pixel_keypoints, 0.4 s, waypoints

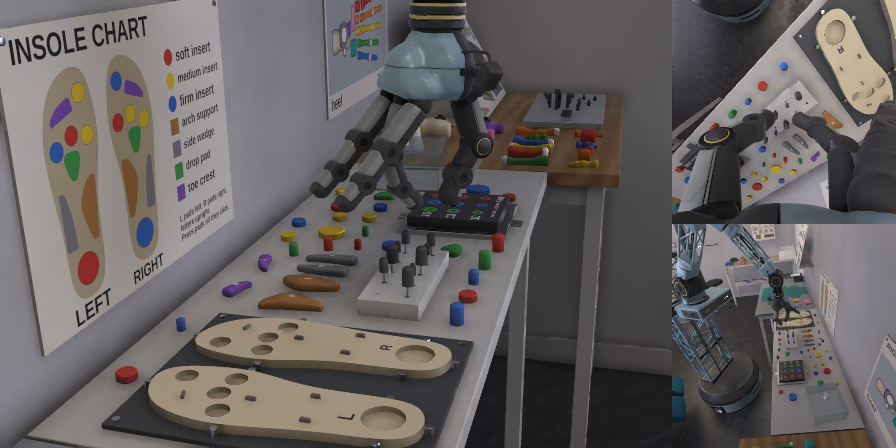R 107 -39 936, 0 95 30, -90 13 -43, 23, tips 0 -24 176, 30 122 159, 0 22 178, -30 122 159. Base. Camera 1210, -3 -95 -32

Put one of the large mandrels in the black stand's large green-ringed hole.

R576365497590518497552525498t500500500i500504496m500500500r500504496
